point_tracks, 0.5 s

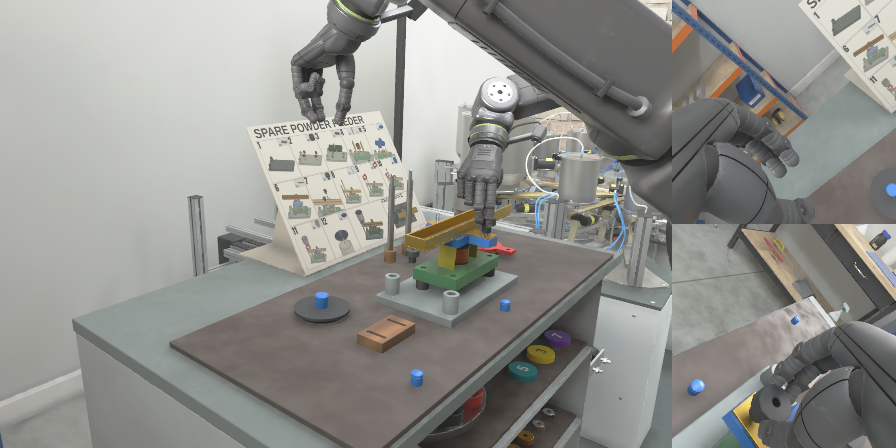R 241 -10 907, -1 97 25, -39 22 -89, 18, tips 11 24 103, 21 56 105, 6 54 104, -8 33 53, -17 33 48. L -11 -142 737, 0 96 29, 75 19 -64, 25, tips 13 -21 105, 20 -58 105, 5 -58 105, -8 -34 56, -18 -33 50. Base. Camera 397, 0 -96 -29
0: (490.5, 141.6, 0.878)
1: (486.4, 214.2, 0.924)
2: (482.8, 219.2, 0.891)
3: (0.011, 0.024, 0.103)
4: (0.021, 0.056, 0.105)
5: (0.006, 0.054, 0.104)
6: (-0.008, 0.033, 0.053)
7: (-0.017, 0.033, 0.048)
10: (326.1, 16.3, 0.702)
11: (339.7, 115.1, 0.722)
12: (314.4, 112.9, 0.751)
13: (0.013, -0.021, 0.105)
14: (0.020, -0.058, 0.105)
15: (0.005, -0.058, 0.105)
16: (-0.008, -0.034, 0.056)
17: (-0.018, -0.033, 0.050)
base: (0.000, 0.000, 0.000)

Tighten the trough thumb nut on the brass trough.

0: (495.2, 142.1, 0.873)
1: (492.2, 216.8, 0.908)
2: (479.0, 216.7, 0.905)
3: (0.016, 0.050, 0.093)
4: (0.018, 0.040, 0.100)
5: (0.005, 0.042, 0.099)
6: (-0.008, 0.033, 0.049)
7: (-0.017, 0.033, 0.044)
10: (326.0, 16.2, 0.702)
11: (339.7, 115.1, 0.722)
12: (314.2, 112.9, 0.751)
13: (0.013, -0.020, 0.104)
17: (-0.018, -0.033, 0.051)
